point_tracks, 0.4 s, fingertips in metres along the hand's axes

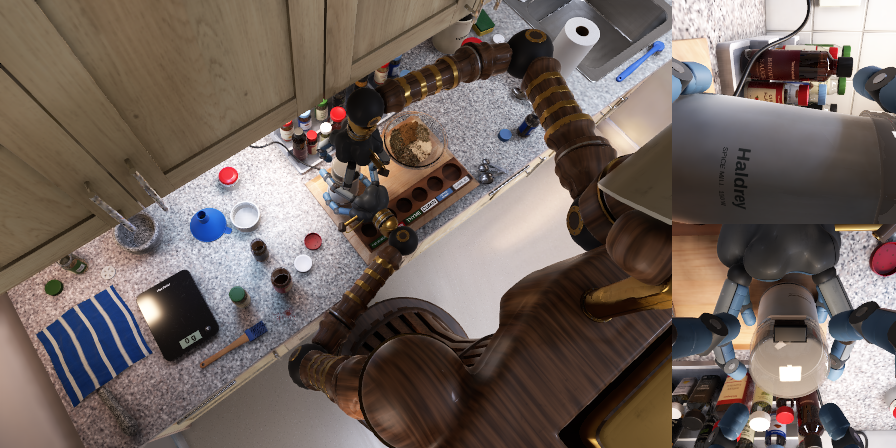R 41 -169 1223, -8 28 96, -98 -19 -2, 102, tips 0 -61 179, 62 0 179, 0 61 179, -60 0 179. L 20 -149 1352, -59 -69 42, -62 6 -78, 147, tips 0 85 179, 88 1 179, 0 -82 179, -81 0 179. Base. Camera 1333, 3 -34 -94
0: (355.2, 141.2, 1.108)
1: (371.8, 165.3, 1.224)
2: (328.1, 156.9, 1.222)
3 thumb: (0.000, -0.061, 0.179)
4 index: (0.062, 0.000, 0.179)
5 middle: (0.000, 0.061, 0.179)
6 ring: (-0.060, 0.000, 0.179)
10: (366.2, 200.5, 1.302)
11: (324.0, 173.0, 1.286)
12: (357.7, 174.6, 1.417)
13 thumb: (0.000, 0.085, 0.179)
14 index: (0.088, 0.001, 0.179)
15 middle: (0.000, -0.082, 0.179)
16 ring: (-0.081, 0.000, 0.179)
base: (0.000, 0.000, 0.000)

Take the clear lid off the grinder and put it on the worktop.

0: (355.3, 141.2, 1.108)
1: (372.0, 165.4, 1.224)
2: (328.1, 156.9, 1.221)
4 index: (0.061, 0.000, 0.179)
6 ring: (-0.061, 0.000, 0.179)
10: (362.2, 196.5, 1.311)
11: (321.8, 169.2, 1.300)
12: (353.0, 170.9, 1.421)
13 thumb: (0.000, 0.079, 0.179)
14 index: (0.089, 0.000, 0.179)
15 middle: (0.000, -0.073, 0.179)
16 ring: (-0.073, 0.000, 0.179)
